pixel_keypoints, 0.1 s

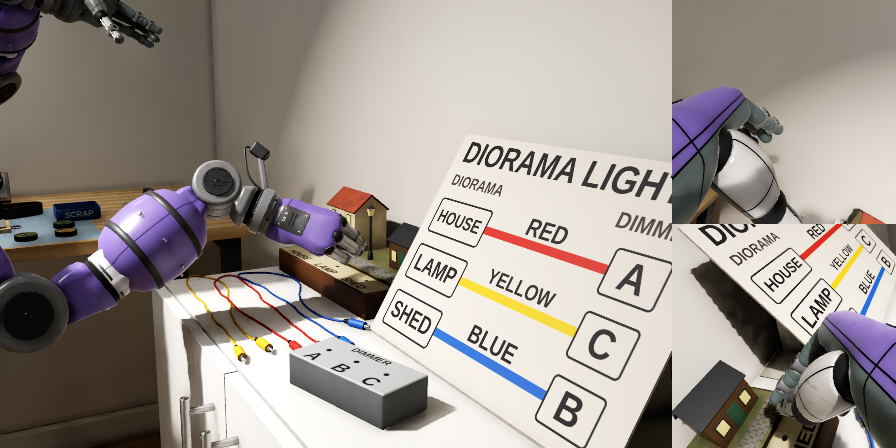R 34 33 1042, 65 40 65, 65 15 -74, 0, tips 9 45 123, 18 48 124, 7 45 64, -10 43 56. L -351 -334 1256, 78 62 -3, -30 33 -89, 96, tips 15 12 123, 21 -106 124, 4 -106 125, -13 -107 122. Base. Camera 1159, 0 -98 -22

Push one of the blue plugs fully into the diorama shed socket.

R465477495514530496523532496t507511495i501490495m500499502r500499502 B500500500
